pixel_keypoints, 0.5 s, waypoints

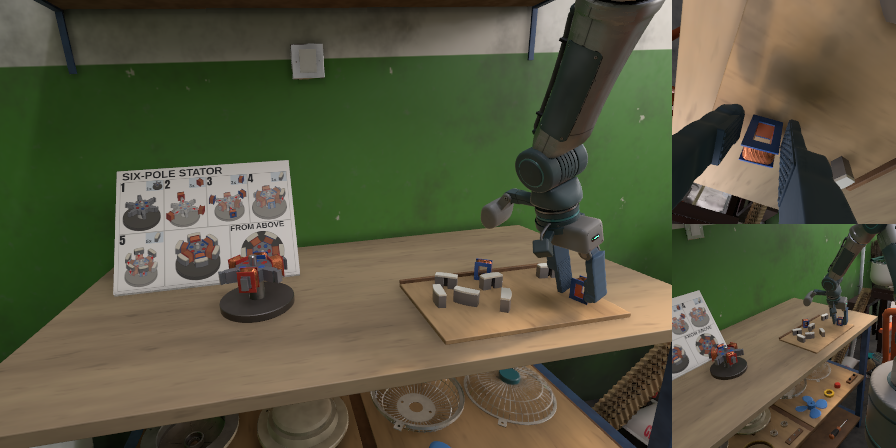R 433 113 660, 37 85 38, -39 -23 89, 39. Base. Camera 344, -5 -96 -27

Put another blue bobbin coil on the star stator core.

R721508499734592527724586474 B500501500
